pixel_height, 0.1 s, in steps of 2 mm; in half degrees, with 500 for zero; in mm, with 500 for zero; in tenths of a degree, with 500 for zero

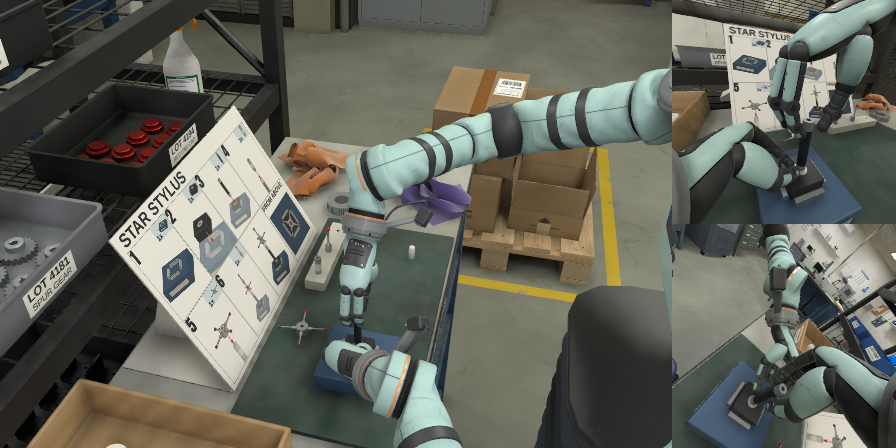R 22 663 685, 0 100 1, -38 1 -93, 17, tips 12 24 104, 20 54 105, 5 54 106. L 16 722 665, 20 67 72, 96 0 -27, 0, tips 15 -33 103, 14 -45 104, 5 -37 60. Base. Camera 1649, -1 59 81, 100 2 0

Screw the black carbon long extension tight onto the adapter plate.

R356312494499445500501t500500500i500500500m500500500 L354351462500500500500t498498500i500501500m500500500 B500500500
